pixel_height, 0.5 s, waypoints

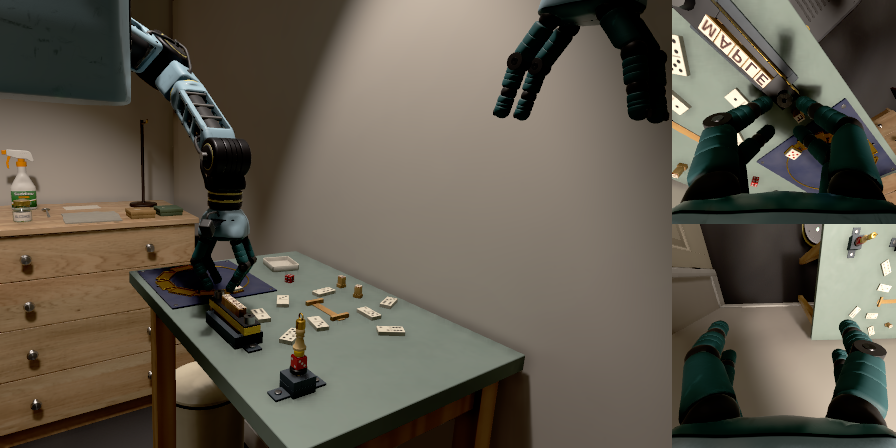R 229 -39 461, 0 100 0, -59 0 81, 112, tips 19 -66 131, 19 66 131, -19 66 131, -19 -66 131. L -186 275 794, 0 100 0, -99 0 13, 23, tips 19 20 131, 19 -19 131, -19 -18 131, -19 19 131. Base. Camera 343, 1 20 98, 100 -6 0

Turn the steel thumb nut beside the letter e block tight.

R572105381i500500500 L210278072501348500500t500500500i500500500m500498500r500501500 B500500500
